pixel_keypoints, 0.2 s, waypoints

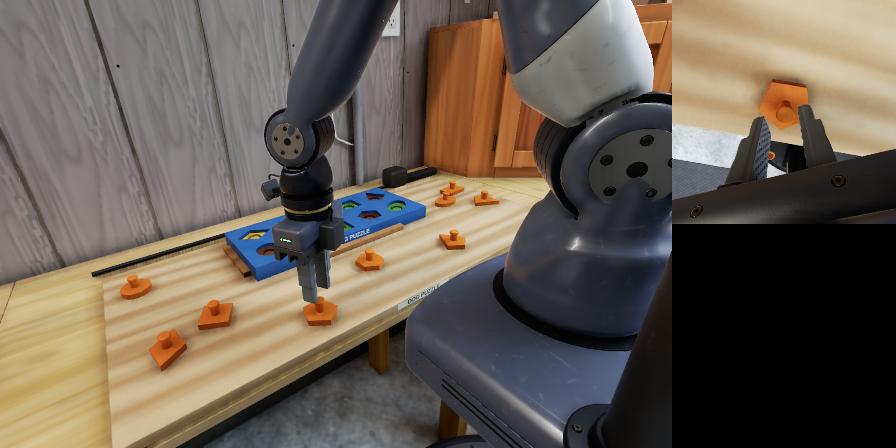R -29 94 512, 6 90 42, 47 -40 79, 28. Base. Camera 372, -6 -90 -42

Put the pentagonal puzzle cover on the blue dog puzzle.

R474499518472619515489593514 B501500501
